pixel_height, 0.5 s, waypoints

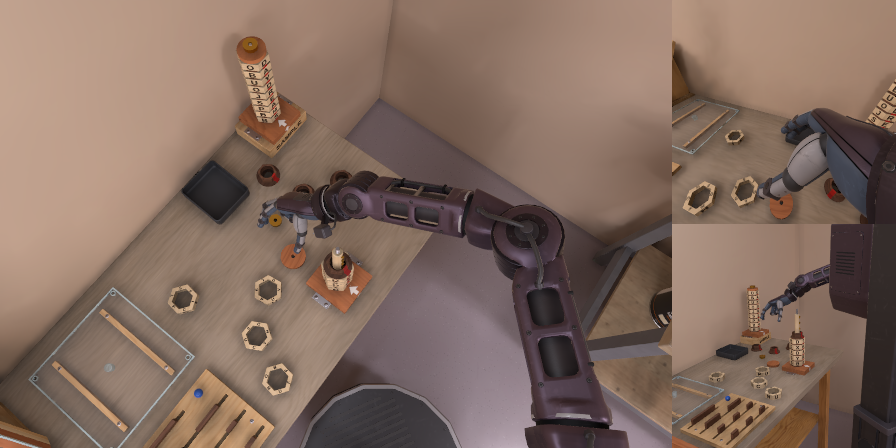R -105 858 265, -36 82 -44, -77 0 63, 71, tips 13 -3 104, 20 81 106, 5 81 106, -8 34 55, -17 33 50. Base. Camera 1083, 0 95 32, 100 0 0

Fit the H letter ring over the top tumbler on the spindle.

R243289193500511500501t500500500i500500500m500500500r500500499l500500500 B500500500
